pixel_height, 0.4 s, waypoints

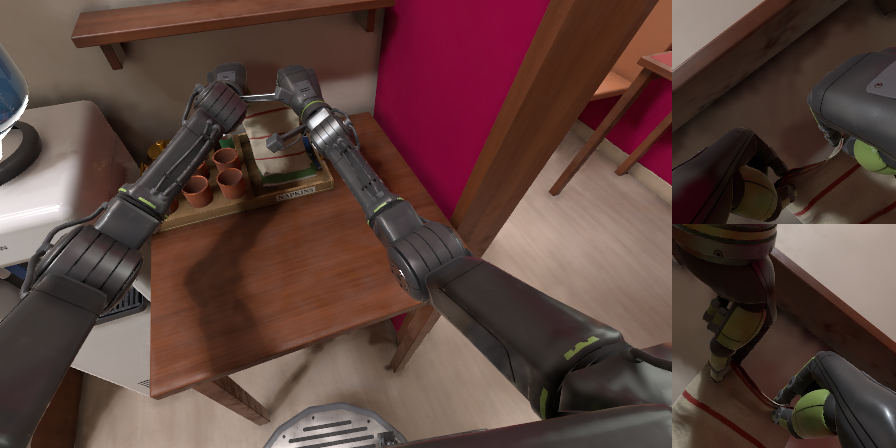R -120 382 678, -36 54 76, -27 -84 47, 0, tips 14 40 125, 20 51 126, 6 45 63, -10 43 56, -22 41 51. L -201 387 652, -7 83 56, 18 56 -81, 0, tips 16 -40 123, 17 -54 124, 7 -45 63, -11 -43 56, -22 -42 51. Base. Head -8 52. Camera 535, 0 79 61, 100 0 0

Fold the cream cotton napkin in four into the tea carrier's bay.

R287105132495505491500t503517494i500484493m500500500r500500500l501499501 L249111132488507498500t501489496i502510496m500500500r500500500l501500501 B500500500 E500500
